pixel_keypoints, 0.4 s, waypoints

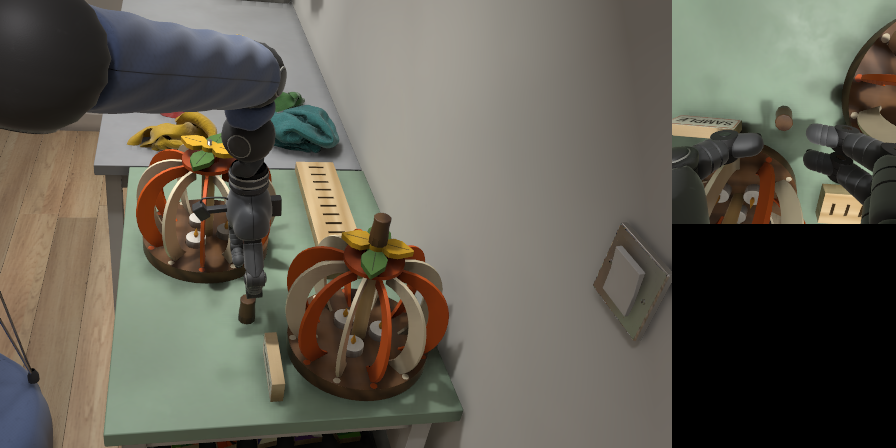R -143 85 1137, -7 81 59, -22 -59 78, 42, tips 0 -33 159, 15 32 160, -15 32 160. Base. Camera 830, 13 -81 -57

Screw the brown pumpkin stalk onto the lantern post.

R410513519414618516409579519t500500500i500500500m500500500 B500500500
